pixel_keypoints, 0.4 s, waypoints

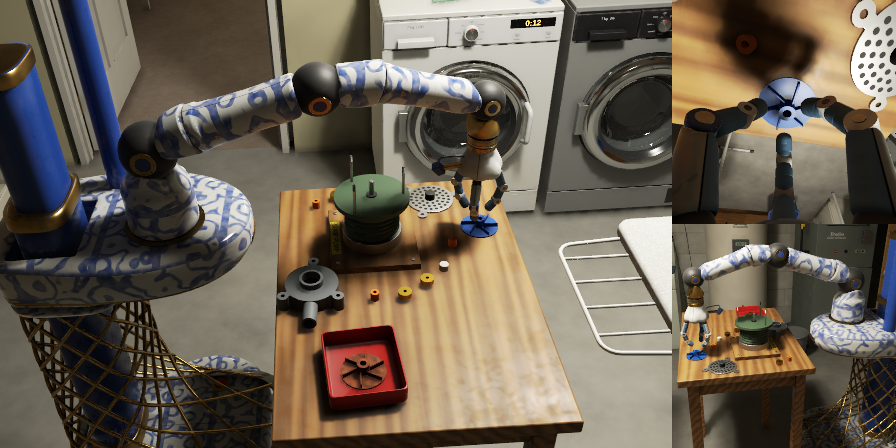R 293 -36 1554, 4 79 61, 27 -60 75, 39, tips 0 -27 146, 24 14 147, -24 14 147. Base. Camera 1784, -4 -79 -61

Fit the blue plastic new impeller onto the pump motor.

R644398505638483503642456506t500501500i501500500m499501500 B500500500
